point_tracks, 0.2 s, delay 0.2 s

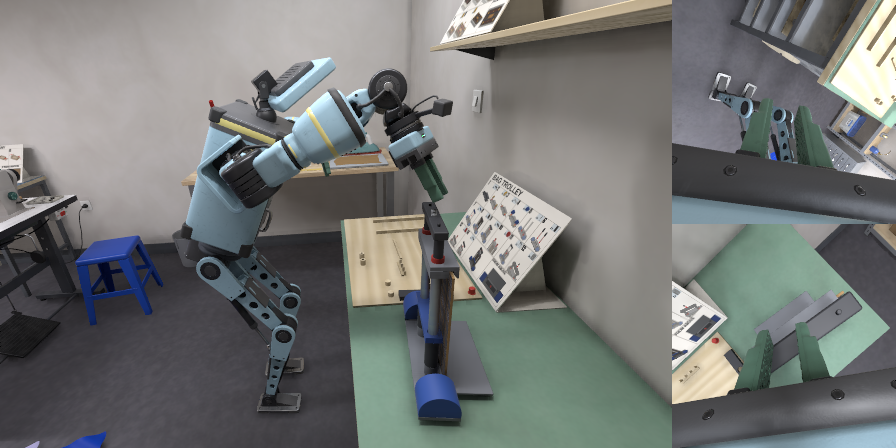R 194 -60 656, 48 87 9, -50 36 -79, 24. L -42 -258 1749, 26 95 -17, 26 -24 -93, 23. Base. Camera 1403, -7 -91 -40
0: (407.7, 134.7, 0.645)
1: (440.1, 188.0, 0.674)
2: (434.0, 194.7, 0.639)
10: (320.7, 150.2, 1.770)
11: (327.8, 170.3, 1.729)
12: (325.7, 173.5, 1.769)
base: (0.000, 0.000, 0.000)

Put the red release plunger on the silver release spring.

0: (437.3, 140.1, 0.711)
1: (468.0, 188.0, 0.737)
2: (464.2, 193.8, 0.692)
10: (320.7, 150.3, 1.770)
11: (327.9, 170.3, 1.729)
12: (325.8, 173.6, 1.770)
